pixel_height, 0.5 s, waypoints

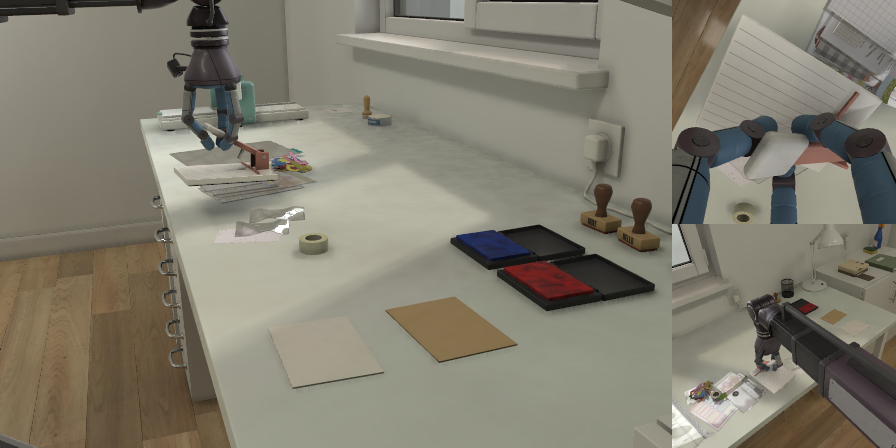R -201 228 1142, 0 100 -1, 92 0 40, 13, tips 0 -14 147, 13 7 147, -13 7 147. Camera 345, -1 32 95, 100 3 0

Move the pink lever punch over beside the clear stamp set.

R207129117501498501487t500500500i490498496m510498495
